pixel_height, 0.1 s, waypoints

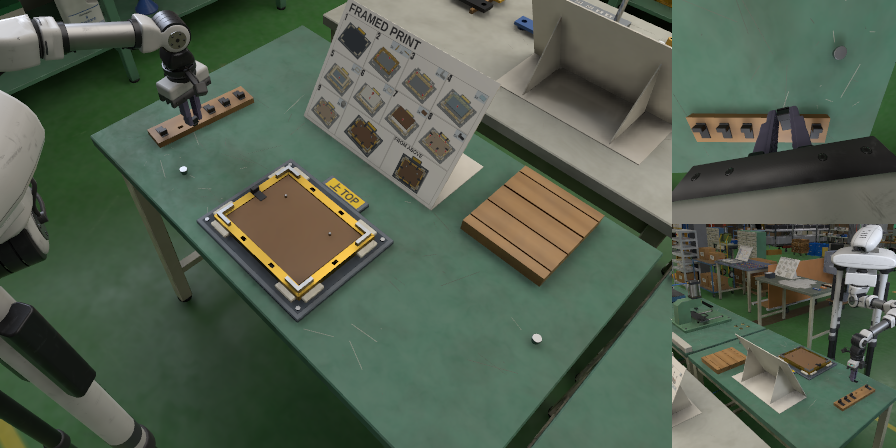R -326 856 963, 0 100 0, -61 0 -79, 17. Base. Camera 931, 1 80 61, 100 -1 0

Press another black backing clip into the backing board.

R223128084500455500483 B500500500
